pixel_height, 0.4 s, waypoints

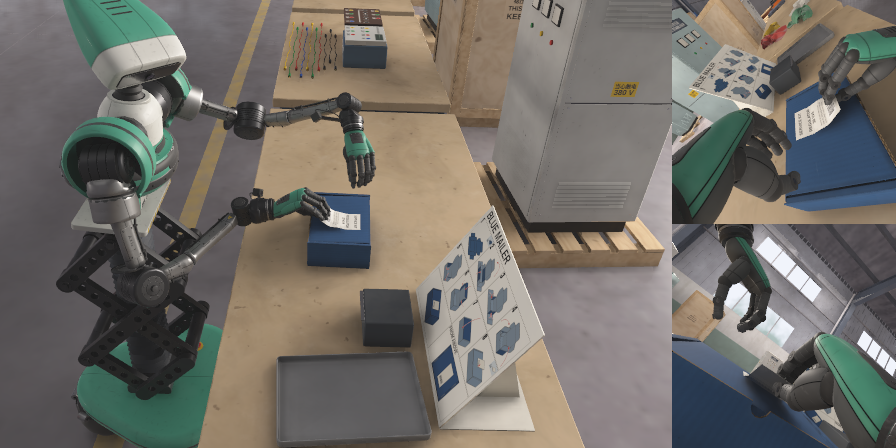R 0 909 1382, 87 50 -1, 50 -87 3, 0, tips 16 42 124, 21 53 125, 4 53 125, -12 49 121, -28 51 110. L 80 869 1491, 5 98 -18, -22 19 96, 30, tips 15 -24 124, 21 -69 125, 4 -69 125, -13 -70 122, -27 -72 110. Base. Camera 1012, 2 56 83, 100 -4 0

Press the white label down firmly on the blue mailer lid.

R323212103500500500500t502508497i500495498m500496498r499501500 L354204115513521502499t500500500i500501500m500500500l500500500 B500500500
